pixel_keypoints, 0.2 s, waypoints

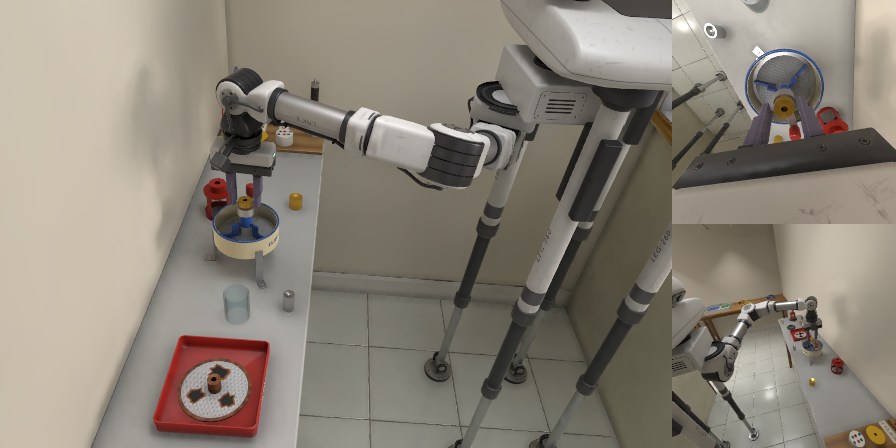R -176 -50 1048, -7 77 63, -99 -12 3, 36. Camera 801, 7 -77 -63

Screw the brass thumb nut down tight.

R407382500423461504395462496
